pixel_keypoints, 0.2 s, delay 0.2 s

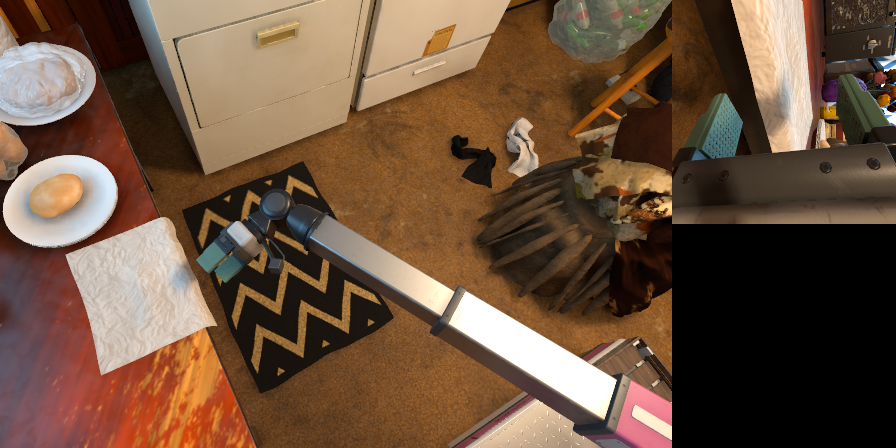R -253 93 883, -70 69 -16, -10 -32 -94, 88. Camera 1641, 10 -43 -90

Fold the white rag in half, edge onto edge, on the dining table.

R409516546376585513366561520
